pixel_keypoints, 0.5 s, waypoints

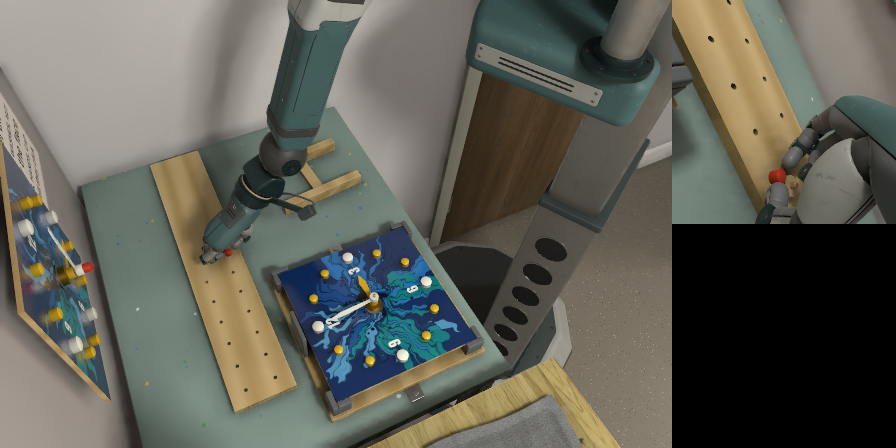R -196 49 996, -19 44 88, -74 52 -42, 7, tips 17 31 106, 18 64 107, 6 43 74. Base. Camera 840, -1 -60 -80

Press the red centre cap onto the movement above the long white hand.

R392498504396537502386547505t501505499i500495498m500500496 B500500500
